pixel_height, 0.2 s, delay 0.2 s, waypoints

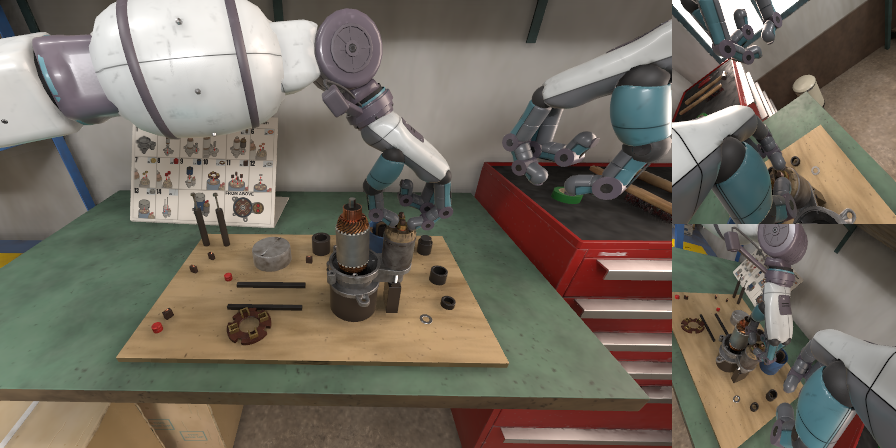R 248 139 309, 0 100 0, -52 0 86, 7, tips 24 39 134, 26 78 136, 9 54 93. L 102 243 394, -8 100 0, -99 -8 6, 3, tips 24 -41 133, 27 -74 135, 9 -55 82. Base. Camera 437, 0 52 86, 100 0 0

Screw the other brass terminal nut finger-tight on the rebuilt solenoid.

R554188297500500500501t500500500i500500500m500500500 L400225195506426498501t500501500i500498500m500501508 B500500500
